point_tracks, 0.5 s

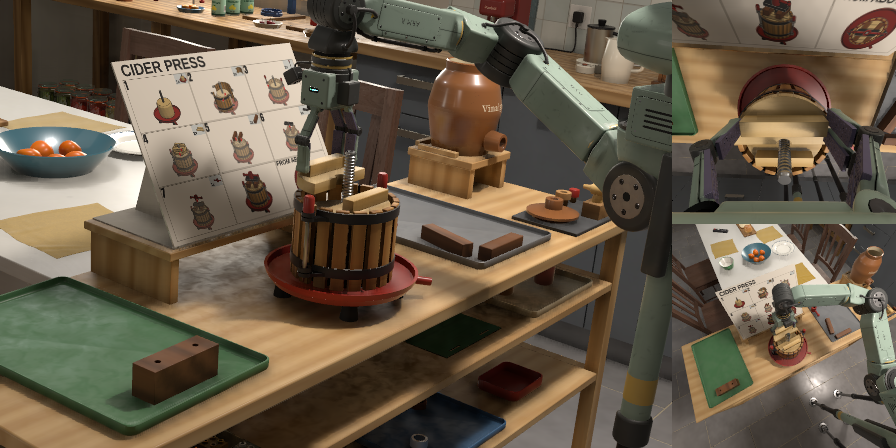R -19 -101 1710, -8 95 31, 58 -21 79, 99. Base. Camera 657, 8 -95 -31
0: (328.8, 86.1, 1.673)
1: (300.5, 166.3, 1.663)
2: (344.2, 154.0, 1.757)
base: (0.000, 0.000, 0.000)

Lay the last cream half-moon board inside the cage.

0: (333.4, 88.7, 1.670)
1: (306.9, 168.5, 1.664)
2: (347.0, 157.0, 1.751)
